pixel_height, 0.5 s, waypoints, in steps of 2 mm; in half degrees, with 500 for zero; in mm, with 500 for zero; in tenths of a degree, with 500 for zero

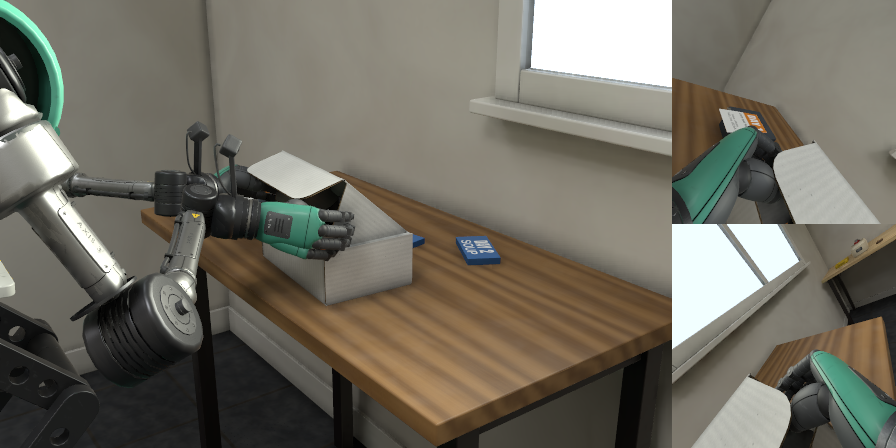R 1 384 1107, 67 27 69, 71 1 -70, 2, tips 16 36 123, 21 53 126, 4 53 125, -12 57 121, -28 52 109. L -109 384 1296, 93 27 24, 25 1 -97, 0, tips 15 -38 124, 21 -56 126, 4 -52 124, -12 -56 121, -25 -50 109. Base. Camera 1298, -1 33 94, 100 2 0

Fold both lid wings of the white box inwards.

R342219456500500500509t500497500i500505499m500505500r500505500l500505500 L279187456500501500499t500492497i499511496m500500500r500501500l495499501 B500500500
